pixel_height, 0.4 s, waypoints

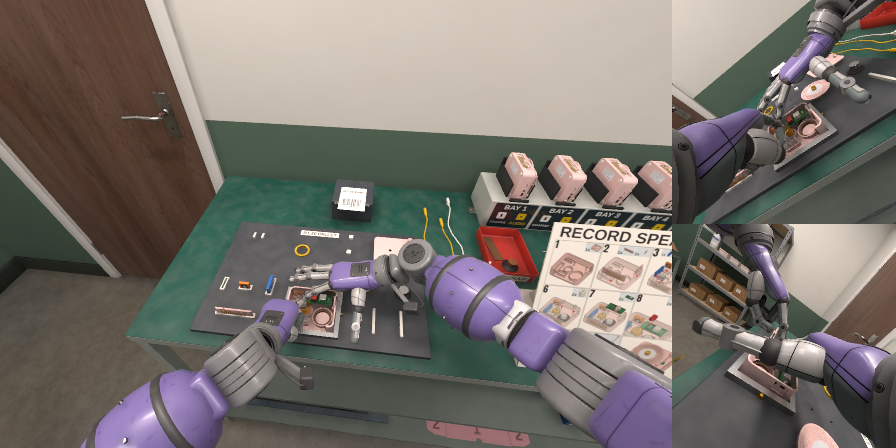R -7 587 347, -35 94 4, -93 -35 11, 96, tips 120 15 55, 29 110 121, 5 153 102, -18 145 97. L -91 572 261, 1 99 12, -12 12 -99, 0, tips 33 -78 95, 29 -110 121, 5 -40 64, -10 -37 59. Base. Head 5 45. Camera 624, 0 70 71, 100 0 0

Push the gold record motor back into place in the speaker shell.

R332300034501500500500t500500500i500500500m500500500r500500500 L290334050500501499500t501499500i500500500m500500500r500500500 B500500500
